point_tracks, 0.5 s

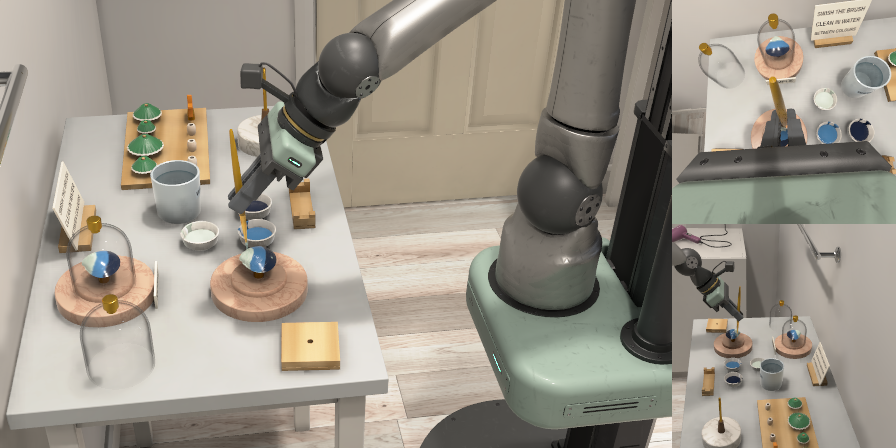R -121 -32 1156, -62 68 39, -12 -58 81, 8. Camera 777, 1 -82 -58
0: (296.7, 129.3, 1.109)
1: (239.2, 203.9, 1.145)
2: (238.4, 191.4, 1.168)

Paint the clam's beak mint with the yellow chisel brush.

0: (298.7, 127.1, 1.104)
1: (240.9, 200.4, 1.143)
2: (240.3, 191.6, 1.159)
